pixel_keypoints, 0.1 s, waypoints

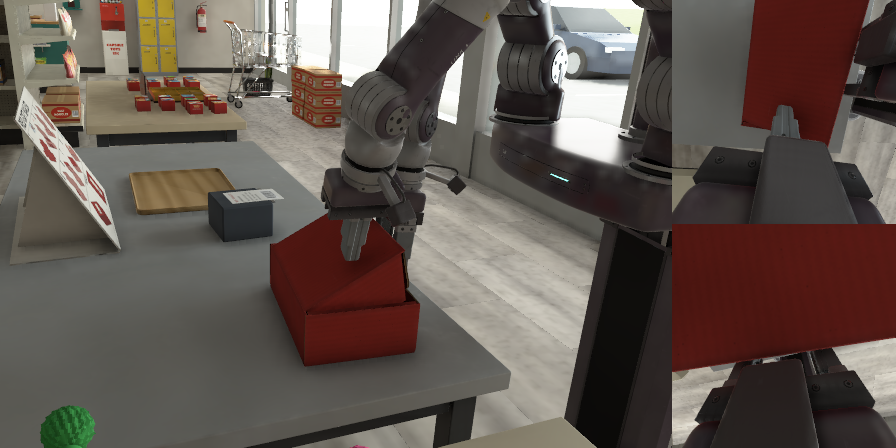R 86 54 971, -12 94 32, -27 -34 90, 64. L 20 33 839, -14 76 63, 96 -6 28, 0. Base. Camera 472, 4 -94 -34

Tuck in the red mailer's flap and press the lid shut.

R562448502561570502543539502 L536454514528553513512556511 B500501500
